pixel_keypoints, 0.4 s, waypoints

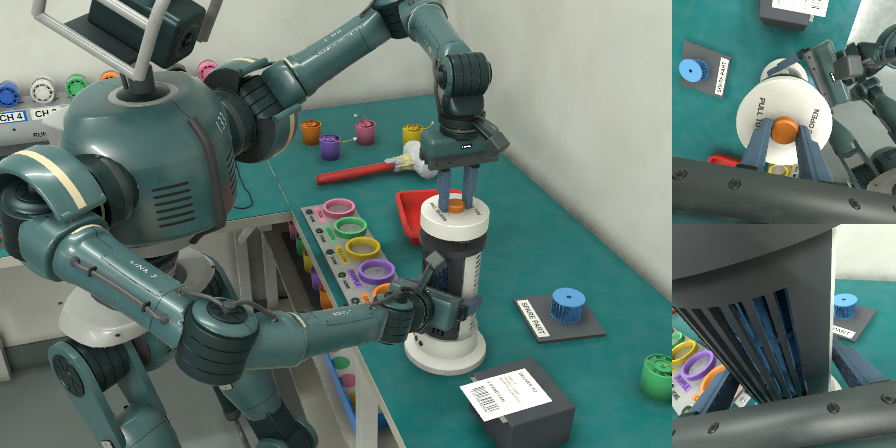R 191 116 1248, 54 -10 84, 82 27 -49, 93. L 189 -35 1160, 2 86 51, -97 15 -21, 29. Base. Camera 871, -2 -86 -52

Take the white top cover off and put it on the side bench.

R579621499590590492630611508 L638336487625444490637441485 B500500500
